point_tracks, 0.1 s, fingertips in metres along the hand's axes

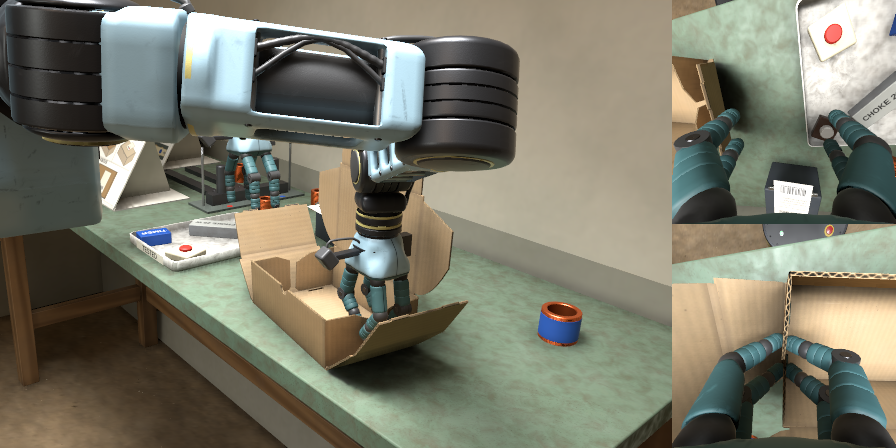R 51 136 872, -3 95 32, -56 -28 78, 0, tips 19 -7 130, 19 7 125, -19 7 130, -19 -5 130. L -151 -47 1165, 3 98 21, -52 -16 84, 92, tips 19 54 131, 19 -54 131, -19 -55 131, -19 54 131. Base. Camera 454, 4 -95 -32
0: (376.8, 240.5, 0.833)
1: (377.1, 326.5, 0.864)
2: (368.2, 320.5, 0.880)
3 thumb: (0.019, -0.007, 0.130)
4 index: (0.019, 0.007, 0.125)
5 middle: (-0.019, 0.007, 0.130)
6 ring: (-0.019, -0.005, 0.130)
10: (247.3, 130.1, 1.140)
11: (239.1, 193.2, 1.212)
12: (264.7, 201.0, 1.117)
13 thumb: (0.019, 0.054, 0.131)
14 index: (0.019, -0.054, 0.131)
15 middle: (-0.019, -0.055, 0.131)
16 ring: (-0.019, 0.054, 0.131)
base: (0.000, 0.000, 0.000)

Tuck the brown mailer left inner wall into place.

0: (377.3, 242.0, 0.834)
1: (376.6, 328.0, 0.865)
2: (367.7, 322.0, 0.880)
3 thumb: (0.019, 0.004, 0.126)
4 index: (0.019, -0.007, 0.117)
5 middle: (-0.019, -0.031, 0.099)
6 ring: (-0.019, 0.033, 0.097)
10: (248.1, 150.0, 1.147)
11: (243.9, 214.5, 1.204)
12: (265.0, 218.7, 1.125)
13 thumb: (0.019, 0.043, 0.129)
14 index: (0.019, -0.043, 0.130)
15 middle: (-0.019, -0.044, 0.130)
16 ring: (-0.019, 0.044, 0.130)
